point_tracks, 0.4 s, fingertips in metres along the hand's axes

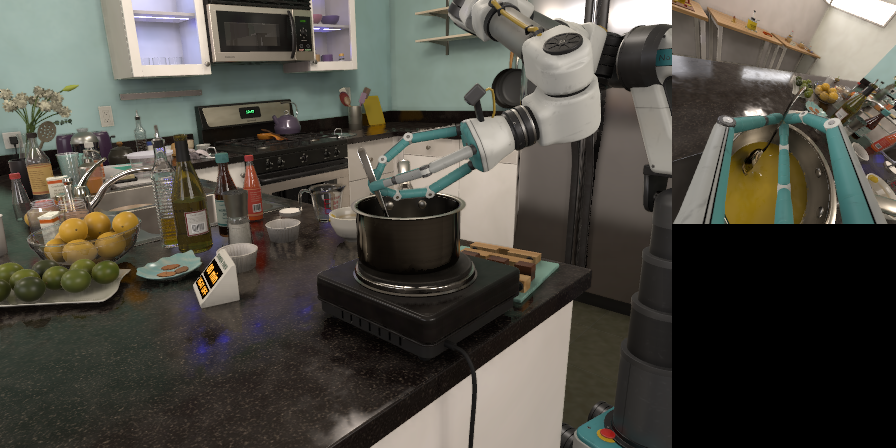R 60 -58 726, -92 36 15, 8 -22 97, 0, tips 0 -8 198, 3 2 198, -3 2 199. Base. Camera 371, -5 -96 -28
0: (451.6, 153.5, 0.708)
1: (375.1, 185.0, 0.716)
2: (375.1, 183.2, 0.736)
3 thumb: (0.000, -0.008, 0.198)
4 index: (0.003, 0.002, 0.198)
5 middle: (-0.003, 0.002, 0.199)
base: (0.000, 0.000, 0.000)

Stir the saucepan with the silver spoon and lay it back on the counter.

0: (452.7, 145.4, 0.746)
1: (382.1, 183.8, 0.748)
2: (380.8, 170.0, 0.803)
3 thumb: (0.000, 0.015, 0.188)
4 index: (-0.028, -0.016, 0.180)
5 middle: (0.028, -0.016, 0.180)
